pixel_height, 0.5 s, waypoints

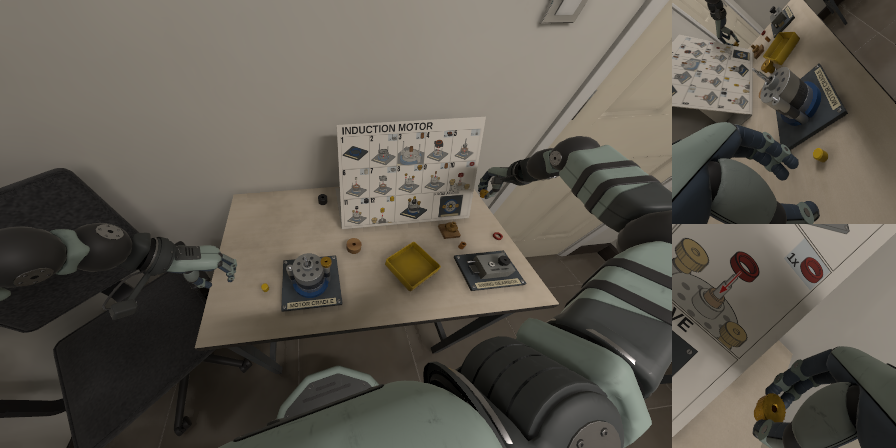R 474 488 527, 0 100 0, 4 0 100, 18, tips 12 23 104, 21 54 106, 5 54 105, -8 35 48. L -254 452 212, 0 100 -1, -89 0 -45, 31, tips 13 -17 104, 20 -61 106, 5 -61 105, -8 -33 55. Base. Head -16 51. Camera 562, 0 78 63, 100 0 0

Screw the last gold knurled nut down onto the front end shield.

R483199114499461500485t502512497i499493498m500496498r500500500 L217279110500500500499t500500500i500500500m500500500r500500500
